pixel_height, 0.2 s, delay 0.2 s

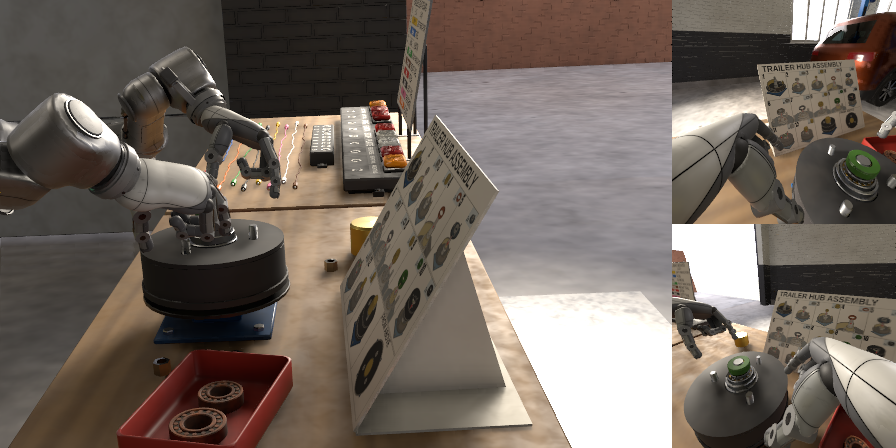R -204 320 1001, -7 83 55, 98 -6 20, 56, tips 11 2 134, 17 100 136, 7 47 80, -10 44 72. L -155 327 1224, -2 83 -56, -100 1 7, 56, tips 10 0 134, 16 -99 136, 7 -47 80, -11 -44 72. Base. Camera 487, -1 30 95, 100 4 0

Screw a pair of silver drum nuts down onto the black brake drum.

R165248156463442478477t503517500i500484500m500500500r500500500 L297211110546535487478t503485500i500518500m500500500r501500500 B500500500
